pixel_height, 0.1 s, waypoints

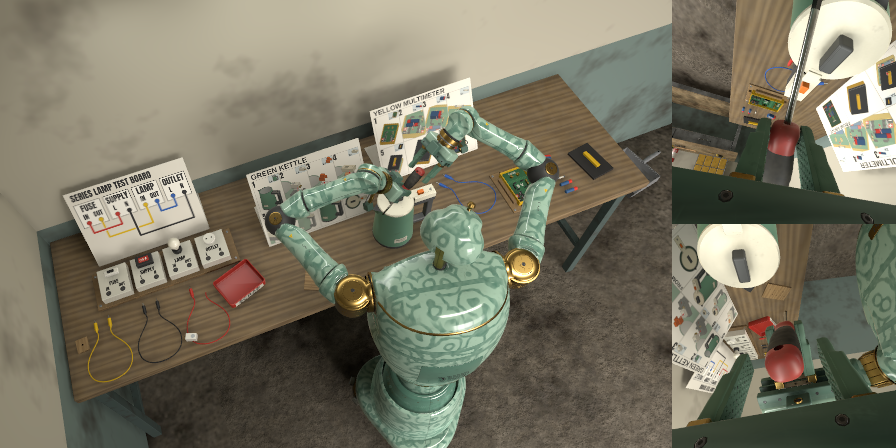R 217 1467 1079, -60 72 -36, 52 0 -86, 62. L 170 1518 1050, 58 75 33, -51 1 86, 26. Base. Camera 1862, -3 85 52, 100 3 0

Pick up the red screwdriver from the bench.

R411179369501500500500 L403188344500500500475 B500500501
